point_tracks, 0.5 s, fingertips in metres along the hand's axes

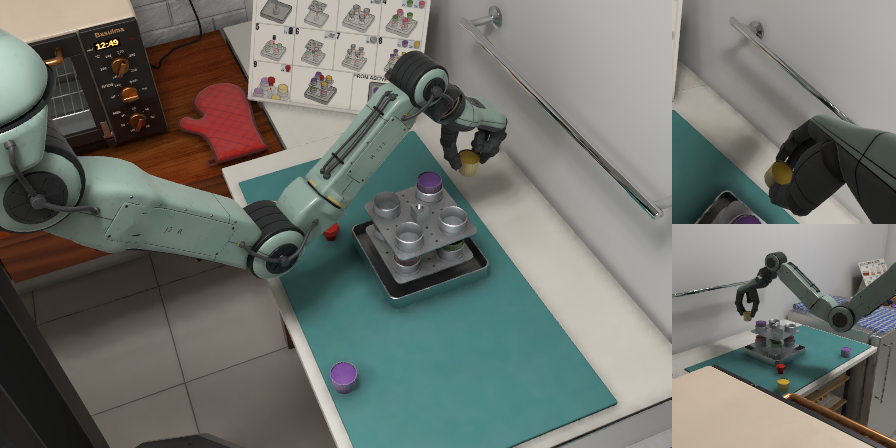R 242 -123 1325, 6 69 72, 88 -38 28, 30, tips 20 31 148, 30 81 149, 9 81 149, -13 52 68. Camera 1866, -6 -69 -72
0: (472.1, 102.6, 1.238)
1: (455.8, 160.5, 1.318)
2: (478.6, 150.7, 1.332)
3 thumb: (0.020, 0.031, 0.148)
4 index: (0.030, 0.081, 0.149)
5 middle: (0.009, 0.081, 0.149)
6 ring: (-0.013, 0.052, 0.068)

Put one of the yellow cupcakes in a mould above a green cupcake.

0: (463.1, 128.7, 1.156)
1: (449.5, 187.5, 1.237)
2: (466.9, 180.0, 1.247)
3 thumb: (0.020, 0.038, 0.147)
4 index: (0.030, 0.078, 0.149)
5 middle: (0.008, 0.077, 0.148)
